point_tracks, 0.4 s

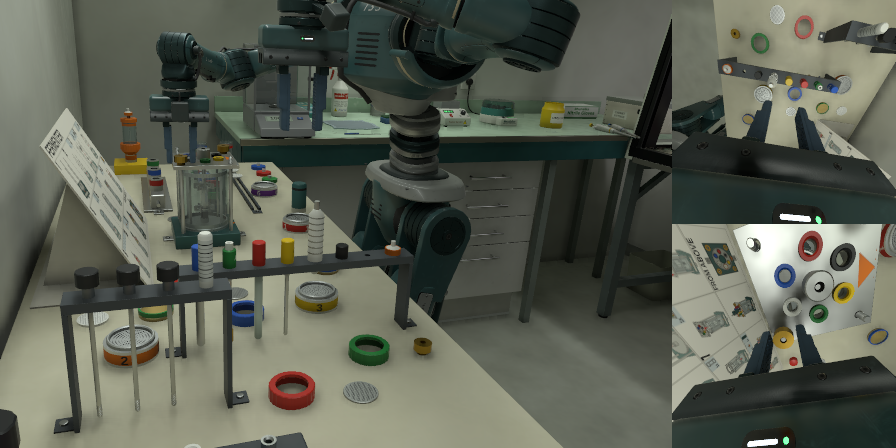R -313 -136 1157, -5 95 32, 96 -4 28, 33. L -47 -139 774, -5 95 31, -96 4 -27, 34. Base. Camera 449, 5 -95 -32
0: (178.1, 95.2, 1.119)
1: (166.4, 155.8, 1.149)
2: (193.8, 155.6, 1.164)
10: (302.6, 26.3, 0.737)
11: (280.4, 120.0, 0.767)
12: (319.3, 120.3, 0.781)
base: (0.000, 0.000, 0.000)

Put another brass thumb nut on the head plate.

0: (178.2, 94.0, 1.118)
1: (164.6, 154.7, 1.148)
2: (195.6, 154.5, 1.164)
10: (302.7, 26.2, 0.737)
11: (280.5, 119.9, 0.767)
12: (319.4, 120.2, 0.781)
